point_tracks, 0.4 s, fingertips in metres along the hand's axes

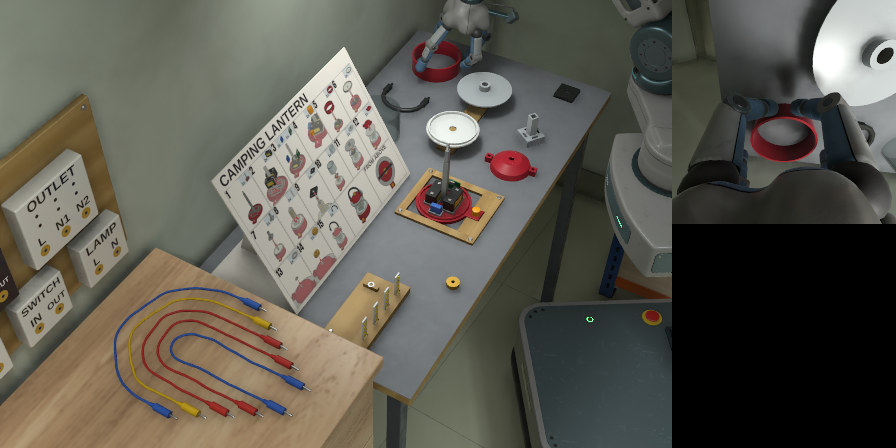R 276 -376 2161, -5 66 75, -91 28 -31, 103, tips 0 -24 157, 24 0 158, 0 98 155, -99 0 155. Base. Camera 1370, -3 -68 -73
0: (466.7, 10.8, 2.071)
1: (482.2, 48.7, 2.180)
2: (434.4, 61.5, 2.142)
3 thumb: (0.000, -0.024, 0.157)
4 index: (0.024, 0.000, 0.158)
5 middle: (0.000, 0.098, 0.155)
6 ring: (-0.099, 0.000, 0.155)
base: (0.000, 0.000, 0.000)

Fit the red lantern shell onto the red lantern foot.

0: (466.3, 15.4, 2.080)
1: (481.5, 52.9, 2.190)
2: (434.2, 65.8, 2.151)
4 index: (0.024, 0.000, 0.157)
